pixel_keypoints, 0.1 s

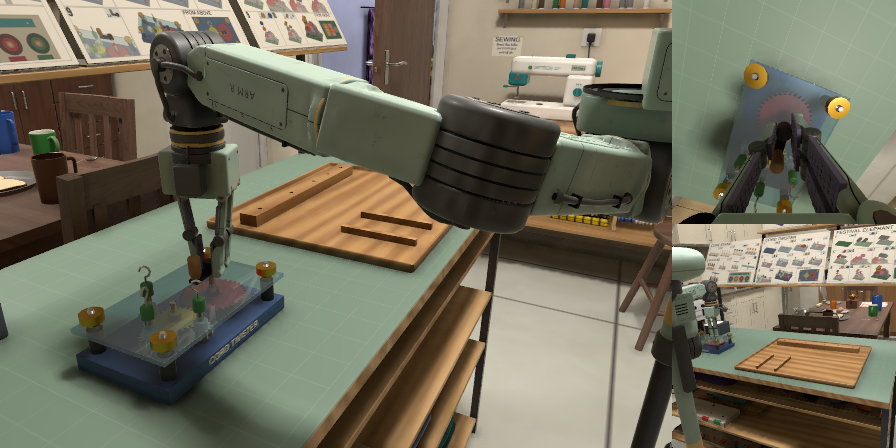R -166 44 690, 0 93 37, 99 4 -10, 18. Base. Camera 384, 0 -93 -36

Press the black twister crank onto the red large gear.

R365424503363554503384556504 B500500500
